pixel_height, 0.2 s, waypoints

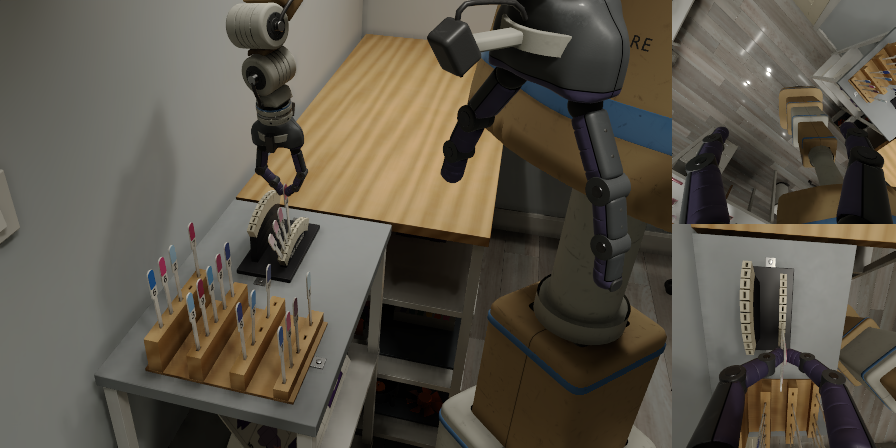R -84 600 1040, 7 99 10, 96 -4 -27, 0, tips 0 -6 145, 0 7 146. L 131 233 379, 0 100 0, -50 0 87, 126, tips 0 75 146, 0 -74 147. Base. Camera 770, 1 54 84, 100 -2 0

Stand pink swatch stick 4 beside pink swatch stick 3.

R283189165t500515492i500478488 L521210536500500500500 B500500500
